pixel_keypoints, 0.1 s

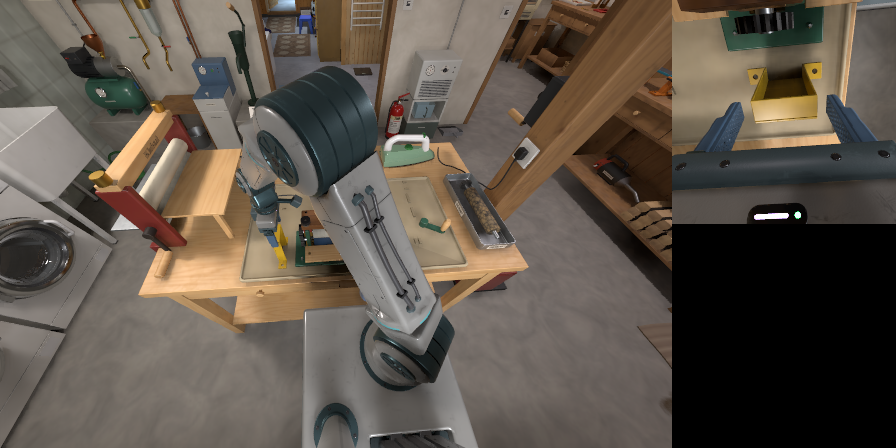R -191 22 712, 0 58 81, 7 81 -58, 86. Base. Camera 742, 0 -59 -81

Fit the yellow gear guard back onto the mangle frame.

R431478521442493517439534519 B500500500
